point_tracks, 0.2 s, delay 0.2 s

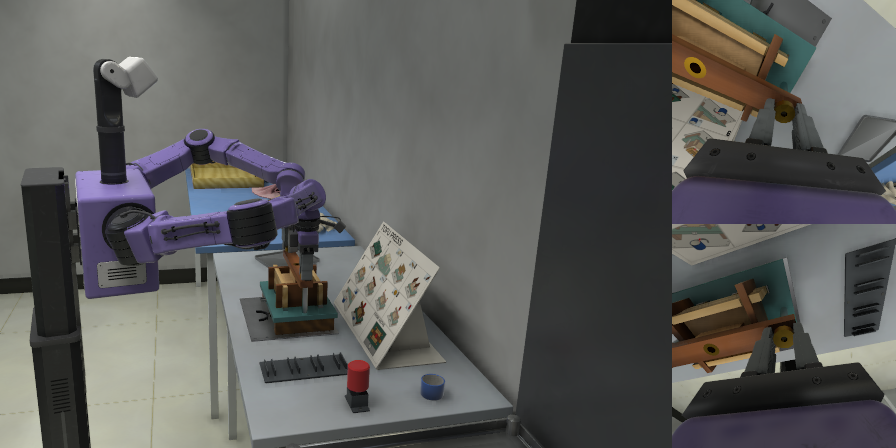R -80 130 1624, -4 96 27, 19 27 -94, 27. L -138 68 1834, -3 96 28, -53 -25 81, 27. Base. Camera 1526, 3 -96 -27
0: (305.9, 228.8, 1.591)
1: (303.6, 268.9, 1.646)
2: (306.1, 275.1, 1.602)
10: (289.5, 207.0, 1.800)
11: (285.4, 243.4, 1.853)
12: (292.7, 247.9, 1.814)
base: (0.000, 0.000, 0.000)

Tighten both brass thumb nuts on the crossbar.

0: (306.0, 228.8, 1.591)
1: (310.2, 270.7, 1.635)
2: (299.4, 273.2, 1.614)
10: (289.5, 207.1, 1.800)
11: (286.5, 244.1, 1.848)
12: (291.8, 247.3, 1.819)
